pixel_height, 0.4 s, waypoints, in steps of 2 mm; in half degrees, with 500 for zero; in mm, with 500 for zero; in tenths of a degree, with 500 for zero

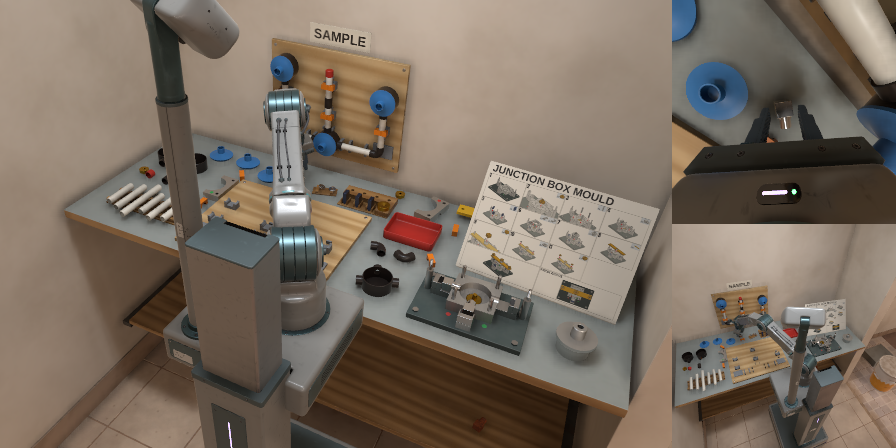R -88 977 1672, 9 95 30, 91 -20 37, 39. Base. Camera 1868, 2 58 81, 100 -4 0

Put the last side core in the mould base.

R298172436500501500500 B500500500
